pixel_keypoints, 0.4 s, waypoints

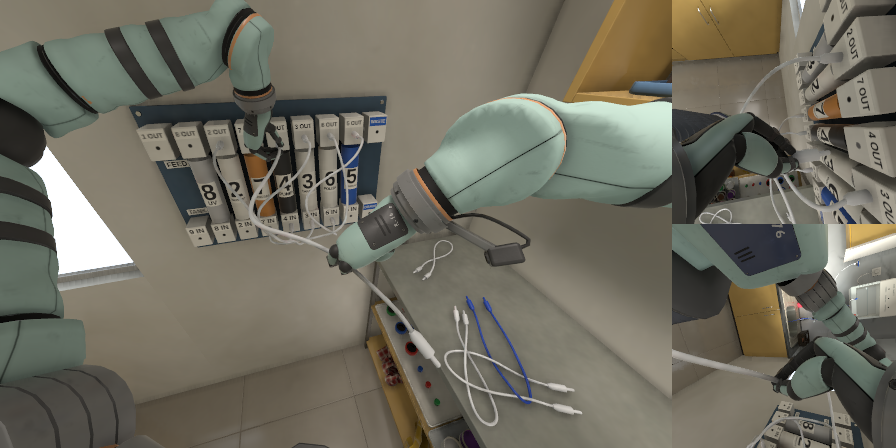R 13 56 294, -23 44 87, -88 28 -38, 0, tips 9 35 104, 15 38 104, 6 38 53. L -127 -166 484, 34 3 94, 53 -83 -17, 2, tips 12 -31 105, 17 -47 106, 4 -44 106. Base. Head 20 34. Camera 1512, -1 -81 -58

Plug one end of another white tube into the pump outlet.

R530485660508540606496547608t507526488i505477485m500500500 L401348580441378564438387562t501491497i500505498m500504499 B500500500
